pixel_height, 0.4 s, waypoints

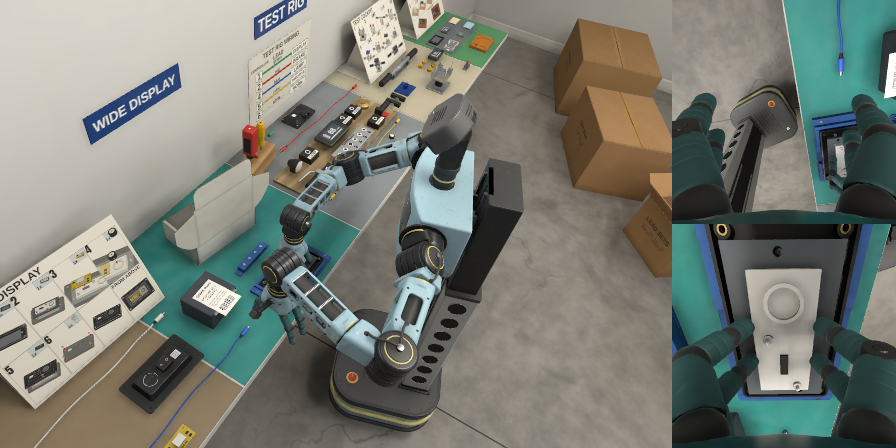R 0 1247 938, 1 100 1, 87 0 -50, 49, tips 19 -33 131, 19 33 131, -19 33 131, -19 -33 131. L -24 1098 656, 0 100 0, -75 0 67, 112, tips 19 66 131, 19 -66 131, -19 -66 131, -19 66 131. Base. Camera 1299, 8 74 67, 99 -11 0

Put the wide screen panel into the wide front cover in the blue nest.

R291265050499500501485t500508499i500487498m500487498r500513498 L278318201 B500500500
